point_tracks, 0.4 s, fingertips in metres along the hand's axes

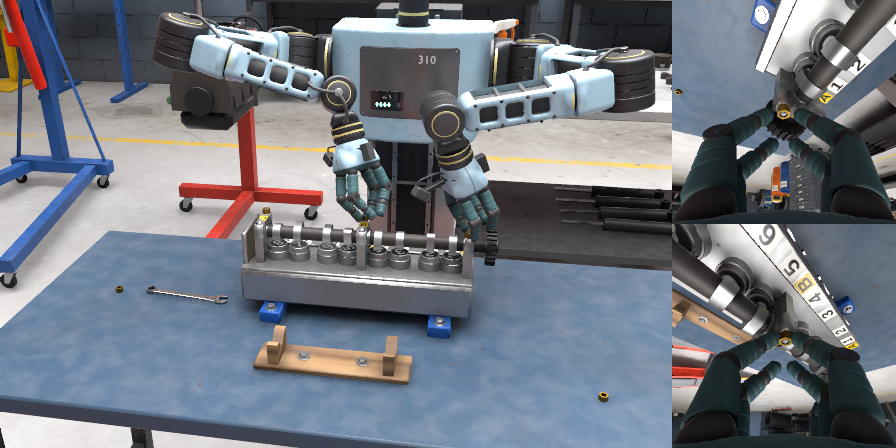R 61 -23 1330, 26 96 8, 79 -26 56, 11, tips 18 -13 131, 19 15 132, -19 11 131, -19 -11 131. L 250 1 1268, 36 79 49, -31 -39 86, 20, tips 19 18 131, 19 -18 131, -19 -14 130, -19 13 129. Base. Camera 1516, -1 -91 -41
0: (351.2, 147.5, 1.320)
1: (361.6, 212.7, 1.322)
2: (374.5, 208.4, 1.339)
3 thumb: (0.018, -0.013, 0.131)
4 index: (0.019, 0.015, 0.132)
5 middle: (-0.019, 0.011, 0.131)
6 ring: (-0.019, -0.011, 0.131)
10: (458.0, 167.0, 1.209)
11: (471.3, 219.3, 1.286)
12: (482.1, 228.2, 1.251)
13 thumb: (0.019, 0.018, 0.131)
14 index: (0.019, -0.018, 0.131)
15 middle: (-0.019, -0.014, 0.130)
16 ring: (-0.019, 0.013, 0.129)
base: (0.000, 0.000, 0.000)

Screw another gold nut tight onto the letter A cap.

0: (351.8, 147.9, 1.321)
1: (364.9, 212.2, 1.325)
2: (373.0, 209.4, 1.336)
3 thumb: (0.018, 0.014, 0.115)
4 index: (0.019, -0.025, 0.103)
5 middle: (-0.019, -0.026, 0.105)
6 ring: (-0.019, 0.025, 0.104)
10: (471.0, 172.6, 1.189)
11: (458.2, 219.8, 1.283)
12: (482.2, 222.4, 1.271)
14 index: (0.019, -0.020, 0.131)
15 middle: (-0.019, -0.018, 0.131)
16 ring: (-0.019, 0.018, 0.131)
